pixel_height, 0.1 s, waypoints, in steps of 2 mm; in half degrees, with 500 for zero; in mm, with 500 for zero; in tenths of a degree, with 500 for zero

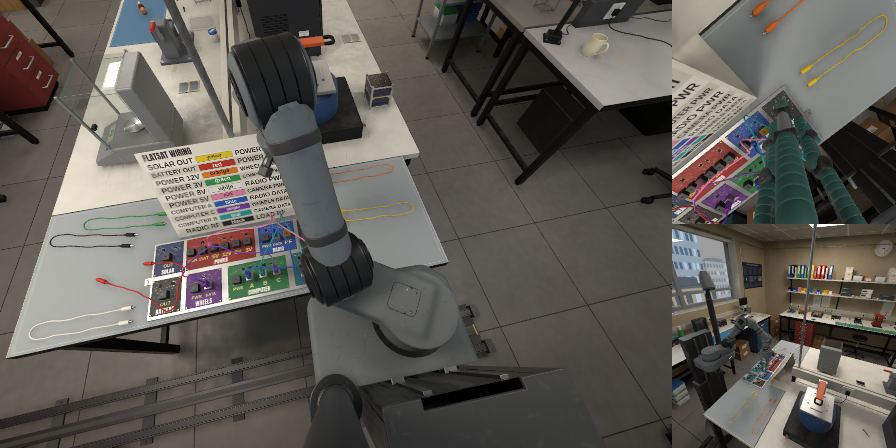R -104 638 486, 18 98 5, 93 -19 32, 27. Base. Camera 1707, 0 89 46, 100 0 0

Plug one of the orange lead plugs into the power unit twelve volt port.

R318173517488503536500 B500500500
